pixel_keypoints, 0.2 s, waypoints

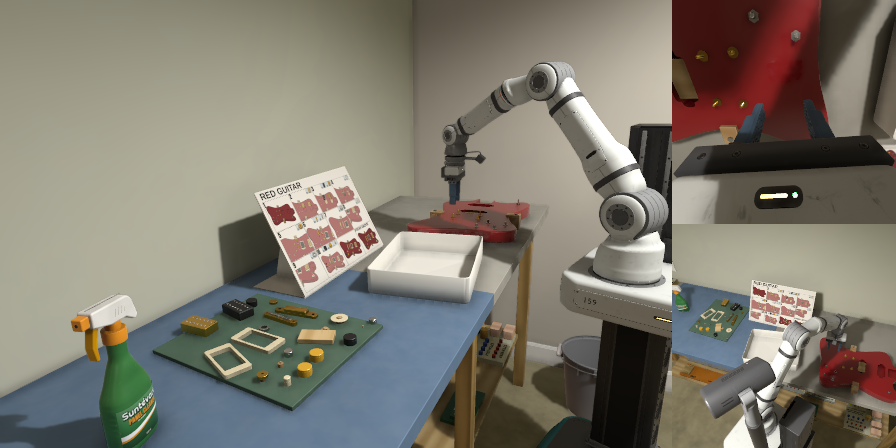R 417 -87 1610, 6 96 27, -45 27 -85, 50. Base. Camera 501, -5 -96 -26

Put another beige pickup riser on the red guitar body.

R609413466611461467607469465 B500500500
